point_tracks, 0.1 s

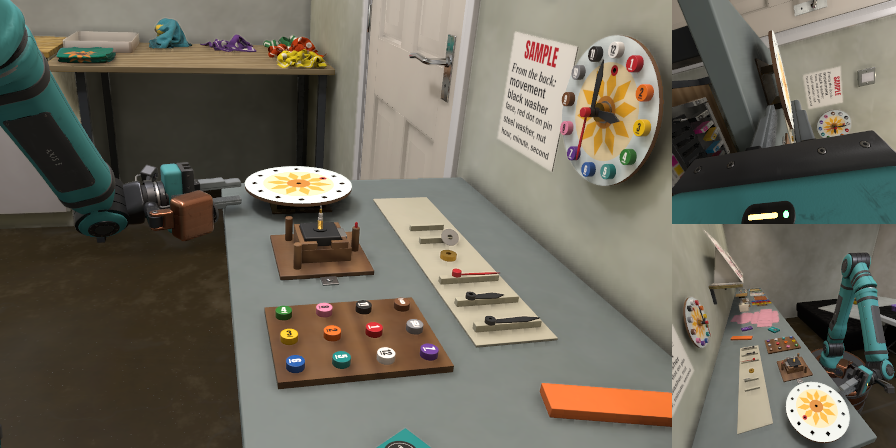R -183 -58 1051, 91 -13 39, 5 -91 -41, 22. Base. Camera 414, 5 -91 -41
0: (163.8, 198.3, 1.004)
1: (233.0, 201.7, 1.059)
2: (232.4, 179.7, 1.042)
base: (0.000, 0.000, 0.000)

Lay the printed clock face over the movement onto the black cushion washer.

0: (173.7, 197.5, 1.010)
1: (241.9, 200.8, 1.066)
2: (241.5, 179.0, 1.049)
